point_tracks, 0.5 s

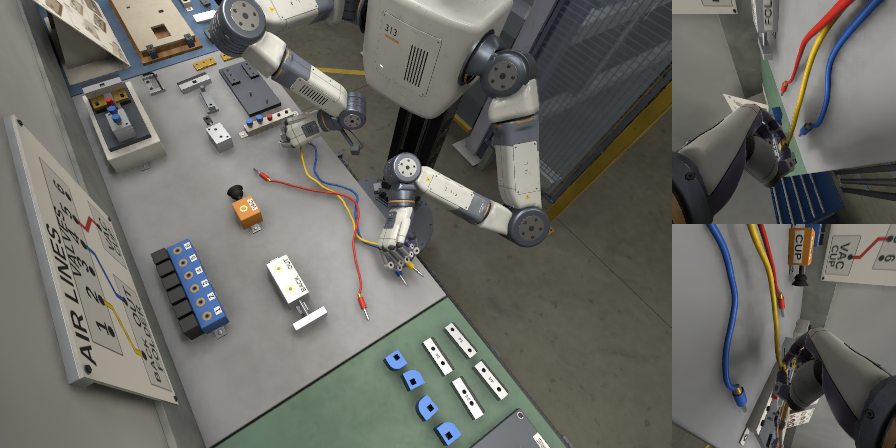R -138 -251 1068, -56 -20 81, -73 57 -37, 3, tips 18 33 107, 18 58 108, 6 45 62, -10 43 56, -22 42 51. L 170 97 875, 53 81 26, 72 -59 37, 3, tips 18 -34 107, 18 -57 109, 6 -45 62, -10 -42 56, -22 -42 51. Base. Camera 842, 4 -51 -86
0: (307.7, 135.1, 0.971)
1: (289.6, 132.9, 1.072)
2: (283.3, 136.7, 1.064)
3: (0.018, 0.033, 0.107)
4: (0.018, 0.058, 0.108)
5: (0.006, 0.045, 0.062)
6: (-0.010, 0.043, 0.056)
7: (-0.022, 0.042, 0.051)
10: (382.3, 222.9, 0.845)
11: (410.9, 261.6, 0.879)
12: (404.6, 267.7, 0.871)
13: (0.018, -0.034, 0.107)
14: (0.018, -0.057, 0.109)
15: (0.006, -0.045, 0.062)
16: (-0.010, -0.042, 0.056)
17: (-0.022, -0.042, 0.051)
base: (0.000, 0.000, 0.000)

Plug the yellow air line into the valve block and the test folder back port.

0: (309.6, 133.7, 0.971)
1: (291.4, 131.6, 1.072)
2: (285.8, 134.9, 1.064)
3: (0.021, 0.056, 0.091)
4: (0.023, 0.037, 0.093)
5: (0.006, 0.044, 0.063)
7: (-0.021, 0.041, 0.052)
10: (384.5, 221.4, 0.845)
11: (412.8, 260.4, 0.879)
12: (407.4, 265.8, 0.871)
13: (0.020, -0.056, 0.092)
14: (0.023, -0.035, 0.092)
16: (-0.011, -0.042, 0.056)
17: (-0.021, -0.041, 0.051)
